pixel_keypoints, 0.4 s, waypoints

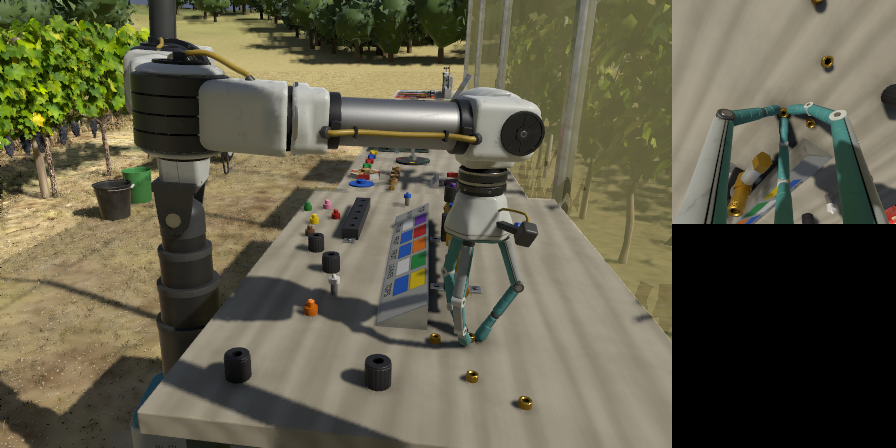R 185 151 735, 0 95 31, -100 -1 6, 12, tips 0 -13 200, 11 6 200, -11 6 200. Base. Camera 387, 0 -95 -31

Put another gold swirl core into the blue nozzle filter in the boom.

R639519491640642492625641491t500509496i488493495m513493495 B500501500
